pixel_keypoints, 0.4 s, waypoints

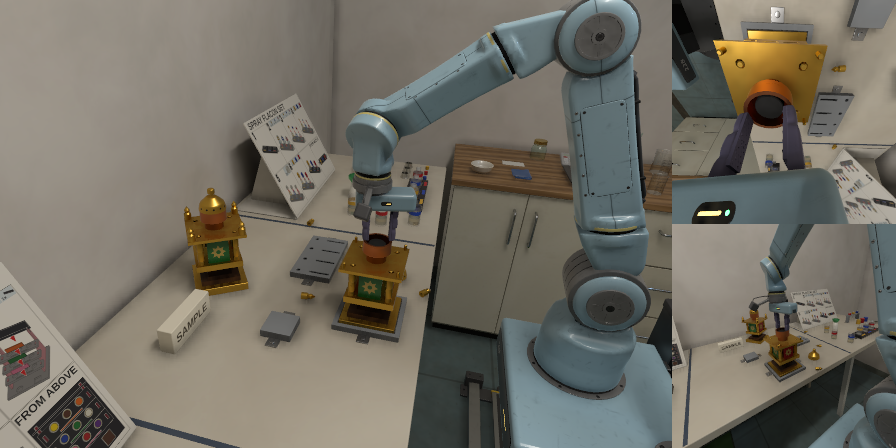R 61 16 833, -2 89 46, -100 -3 0, 36. Base. Camera 590, 3 -89 -46

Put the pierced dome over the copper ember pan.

R537417499550508500515507500 B500501500
